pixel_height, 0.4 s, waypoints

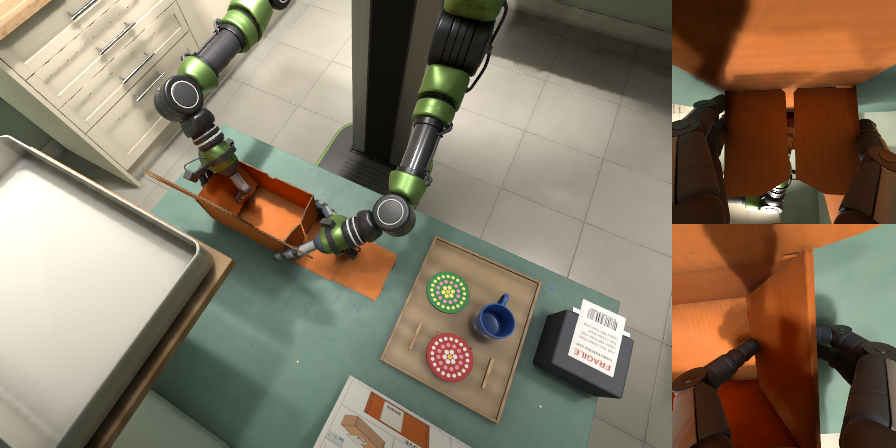R -295 704 394, -14 96 -23, -87 -1 49, 53, tips 0 -35 139, 12 35 141, -12 35 141. L -117 719 310, -72 56 40, -55 -11 -83, 126, tips 0 88 138, 12 -65 146, -12 -63 149. Base. Camera 753, -5 91 40, 100 5 0

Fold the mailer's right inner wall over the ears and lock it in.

R225195037500500500501t500500499i500501499m500501499 L300226030500500500494t500467512i500547498m500525503 B500500500
